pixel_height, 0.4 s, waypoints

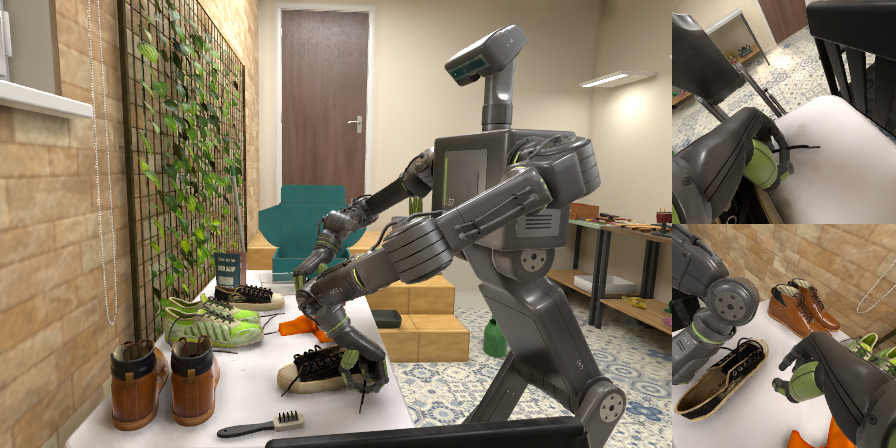R -43 326 962, 17 93 -32, -87 -1 -49, 5, tips 15 32 124, 15 61 125, 6 43 75, -10 40 66, -21 39 60. L 68 453 783, 1 98 -22, -100 1 -2, 0, tips 18 -36 106, 19 -50 108, 7 -44 66, -10 -42 59, -22 -41 53. Base. Camera 467, 0 13 99, 100 -2 0

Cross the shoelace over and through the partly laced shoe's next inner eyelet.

R315303141500500500499t500500500i500500500m500500500r500500500l500500500 L358371064504467497500t500497499i501504497m500500500r500500500l500500500 B500500500
